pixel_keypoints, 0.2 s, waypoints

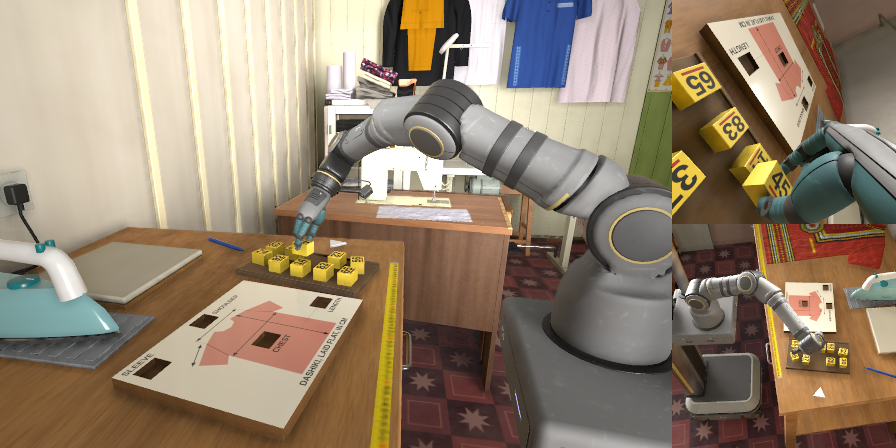R -67 39 822, -26 87 42, -48 26 -84, 14, tips 13 21 105, 12 58 105, 6 37 56. Base. Camera 347, 0 -96 -29

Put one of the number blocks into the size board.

R456459418452539425444543442t500506499i501494499m500500501 B500500500
